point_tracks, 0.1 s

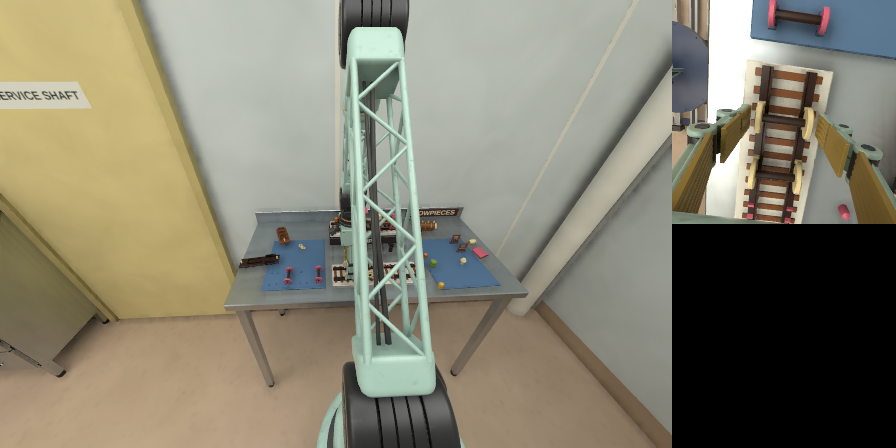R 57 186 1000, 0 82 57, -5 -57 82, 92. Base. Camera 1691, 0 -82 -57
0: (348.7, 244.0, 0.932)
1: (349.1, 274.1, 0.954)
2: (346.6, 256.0, 1.046)
base: (0.000, 0.000, 0.000)

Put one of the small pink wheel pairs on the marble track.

0: (344.5, 239.9, 0.918)
1: (345.0, 270.6, 0.941)
2: (342.9, 252.6, 1.033)
